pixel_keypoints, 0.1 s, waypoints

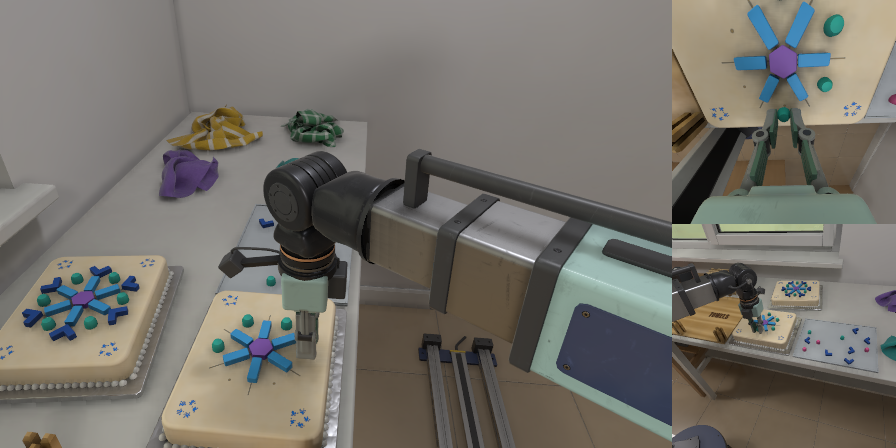R -38 156 603, -3 84 54, 7 -54 84, 16. Base. Camera 538, 3 -84 -54

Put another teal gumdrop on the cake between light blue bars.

R471580515469697516473670509 B500500500
